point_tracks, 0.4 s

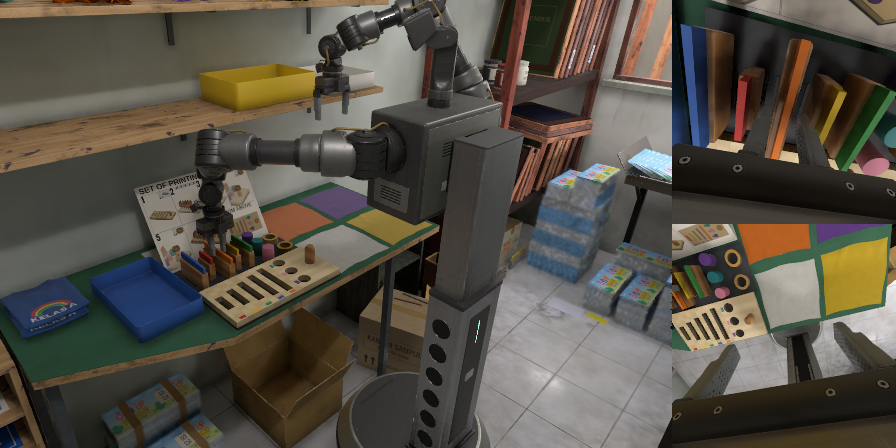R -14 -363 1601, -2 89 46, 72 -30 62, 110. L -386 85 1594, -2 89 45, 71 -31 64, 28. Base. Camera 895, 2 -89 -46
0: (331.4, 74.7, 1.547)
1: (316.0, 115.6, 1.561)
2: (344.9, 109.2, 1.642)
10: (213.4, 215.9, 1.540)
11: (223.2, 246.5, 1.609)
12: (210.5, 251.5, 1.578)
base: (0.000, 0.000, 0.000)

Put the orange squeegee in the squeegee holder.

0: (331.5, 74.7, 1.546)
1: (316.1, 115.6, 1.561)
2: (344.9, 109.2, 1.641)
10: (213.8, 218.2, 1.542)
11: (223.5, 248.5, 1.612)
12: (210.8, 253.6, 1.581)
